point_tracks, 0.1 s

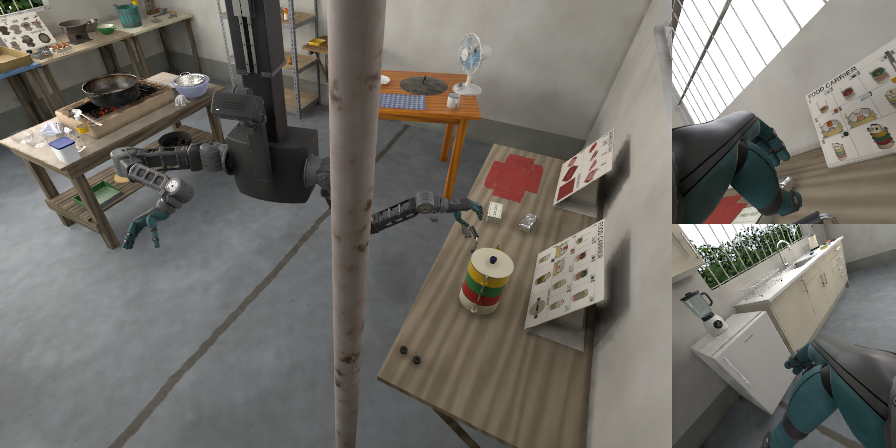R -656 70 1320, -3 97 -26, -98 1 18, 96, tips 15 -12 123, 21 106 124, 4 106 125, -13 107 122. L 560 -13 1604, 64 61 46, -76 52 38, 42, tips 15 -19 125, 21 -75 126, 4 -76 125, -12 -76 122. Base. Camera 1219, -1 -75 -66
0: (145.8, 209.6, 1.351)
1: (155.7, 243.7, 1.310)
2: (124.9, 243.8, 1.331)
3: (0.015, -0.012, 0.123)
4: (0.021, 0.106, 0.124)
5: (0.004, 0.106, 0.125)
6: (-0.013, 0.107, 0.122)
10: (457.3, 201.0, 1.549)
11: (465.2, 223.6, 1.616)
12: (478.8, 215.7, 1.592)
13: (0.015, -0.019, 0.125)
14: (0.021, -0.075, 0.126)
15: (0.004, -0.076, 0.125)
16: (-0.012, -0.076, 0.122)
base: (0.000, 0.000, 0.000)

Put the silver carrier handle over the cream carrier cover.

10: (453.2, 207.8, 1.584)
11: (462.8, 227.5, 1.655)
12: (475.5, 219.4, 1.628)
13: (0.015, -0.018, 0.125)
15: (0.004, -0.075, 0.125)
